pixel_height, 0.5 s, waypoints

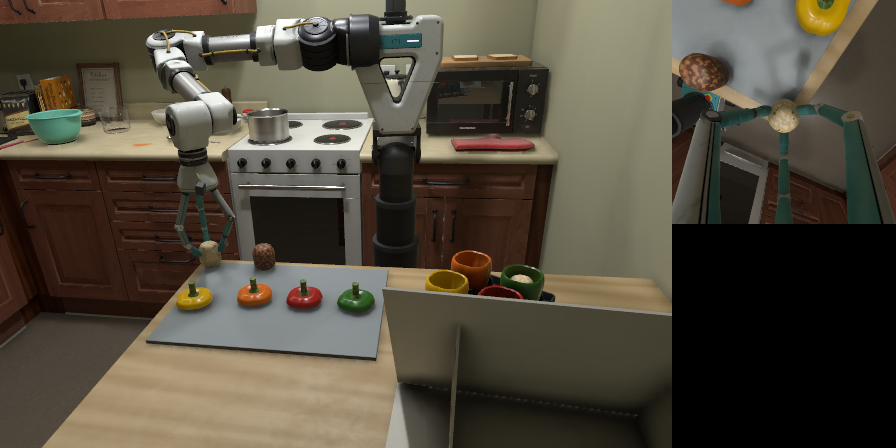R -314 492 1009, 1 100 0, -99 0 17, 42, tips 0 -28 199, 24 14 199, -23 13 199. Base. Camera 544, -2 40 91, 100 4 0

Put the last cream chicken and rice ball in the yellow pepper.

R208240069500500500483t500521494i472485490m527485490 B500500500
